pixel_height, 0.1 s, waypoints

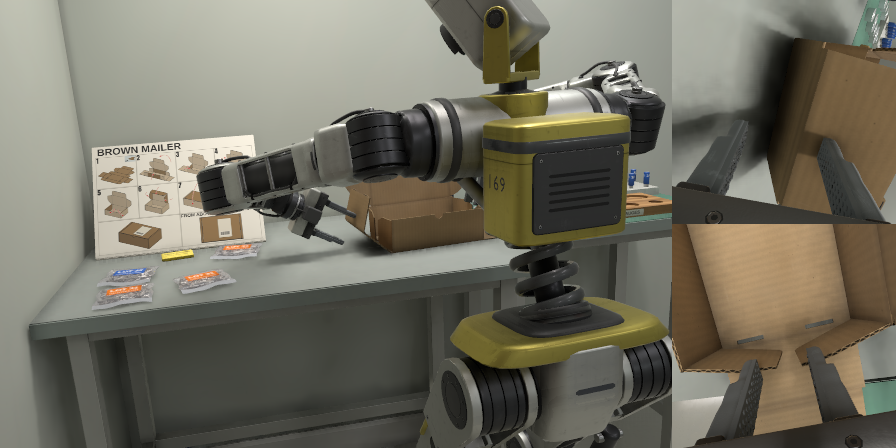R 321 301 1434, -20 98 -5, -26 -1 97, 38. L -3 330 1345, 84 49 24, 48 -87 13, 58. Base. Camera 386, -2 23 97, 100 7 0

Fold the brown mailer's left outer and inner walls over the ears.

R473200081500499499501 L344227054500501501499 B499500500
